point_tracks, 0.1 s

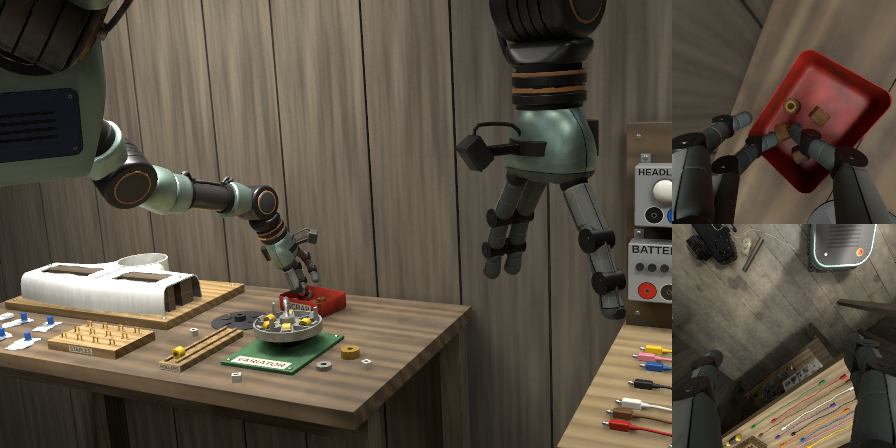R 185 47 695, 7 98 21, -39 -16 91, 126, tips 0 -75 146, 12 74 147, -12 74 147. L -61 140 1714, 43 78 46, -8 54 -84, 23, tips 0 14 145, 12 -41 146, -12 -12 147. Base. Camera 1323, -7 -98 -21
0: (548.5, 138.2, 0.671)
1: (609.6, 298.5, 0.629)
2: (501.5, 259.9, 0.762)
3: (0.000, -0.075, 0.146)
4: (0.012, 0.074, 0.147)
5: (-0.012, 0.074, 0.147)
10: (280.4, 245.6, 1.659)
11: (305.1, 295.2, 1.696)
12: (307.3, 282.7, 1.732)
13: (0.000, 0.014, 0.145)
14: (0.012, -0.041, 0.146)
15: (-0.012, -0.012, 0.147)
base: (0.000, 0.000, 0.000)

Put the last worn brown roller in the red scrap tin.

0: (548.3, 138.1, 0.671)
1: (609.5, 298.5, 0.629)
2: (501.5, 259.9, 0.762)
10: (280.1, 245.4, 1.658)
11: (305.2, 292.8, 1.702)
12: (306.7, 284.7, 1.725)
13: (0.000, 0.010, 0.144)
15: (-0.012, -0.007, 0.145)
